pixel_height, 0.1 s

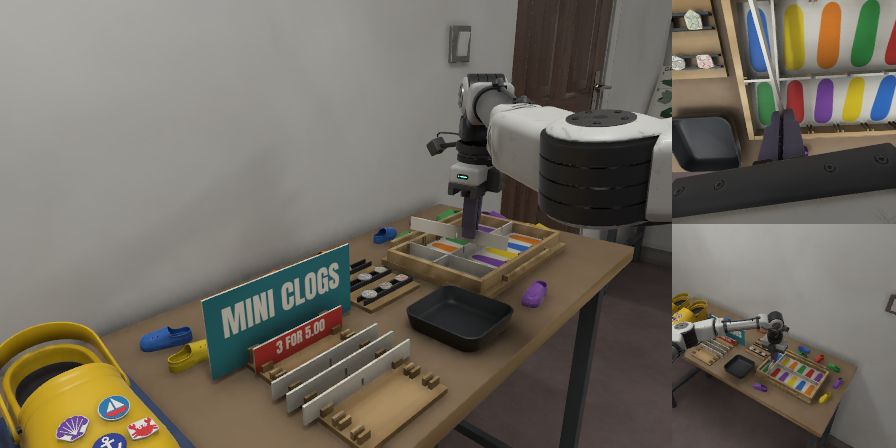R 220 294 778, -3 100 2, 59 0 81, 2. Base. Camera 385, -1 33 94, 100 3 0

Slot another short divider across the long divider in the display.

R474225086501516500498
